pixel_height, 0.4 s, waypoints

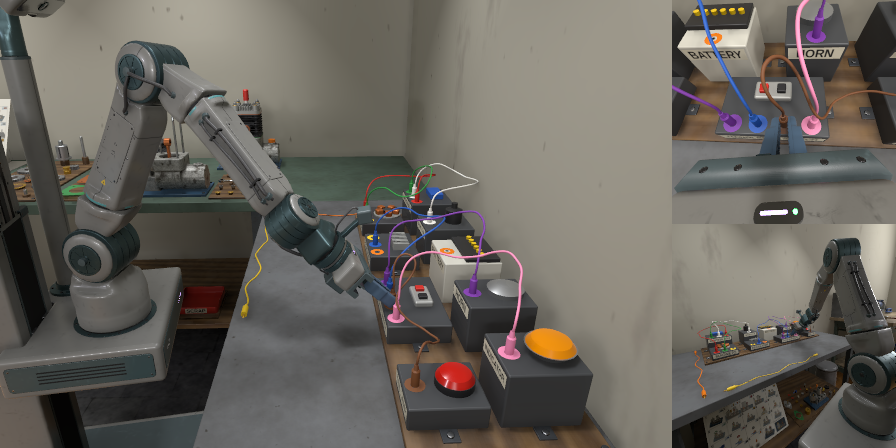R 91 428 720, 72 69 10, 15 -1 -99, 10. Camera 495, 0 37 93, 100 0 0

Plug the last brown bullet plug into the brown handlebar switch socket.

R387302053500500501490
